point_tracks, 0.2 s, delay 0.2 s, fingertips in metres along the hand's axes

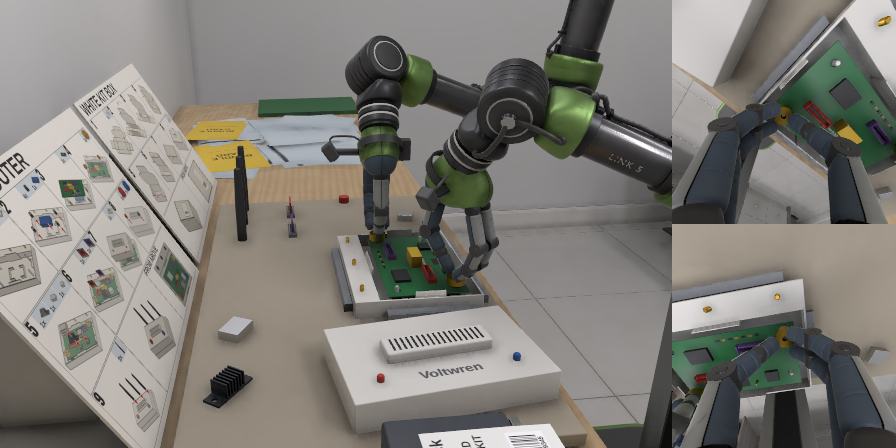R 65 -2 968, 1 92 40, -3 -40 92, 8, tips 0 -14 146, 12 11 146, -12 12 147. L 159 54 829, 4 93 36, -70 -23 68, 9, tips 0 13 145, 12 -12 147, -12 -14 147. Base. Camera 435, -1 -93 -38
0: (378.1, 146.7, 0.920)
1: (377.8, 225.3, 0.955)
2: (376.2, 218.0, 0.981)
3 thumb: (0.000, -0.014, 0.146)
4 index: (0.012, 0.011, 0.146)
5 middle: (-0.012, 0.012, 0.147)
10: (457.2, 177.1, 0.786)
11: (446.0, 260.9, 0.839)
12: (463.9, 266.8, 0.820)
13 thumb: (0.000, 0.013, 0.145)
14 index: (0.012, -0.012, 0.147)
15 middle: (-0.012, -0.014, 0.147)
base: (0.000, 0.000, 0.000)

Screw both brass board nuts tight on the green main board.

0: (376.3, 151.6, 0.923)
1: (372.9, 229.7, 0.958)
2: (379.0, 222.9, 0.982)
4 index: (0.012, 0.012, 0.146)
5 middle: (-0.012, 0.013, 0.147)
10: (458.6, 182.7, 0.791)
11: (449.1, 264.6, 0.846)
12: (459.8, 272.9, 0.821)
14 index: (0.012, -0.013, 0.146)
15 middle: (-0.012, -0.013, 0.147)
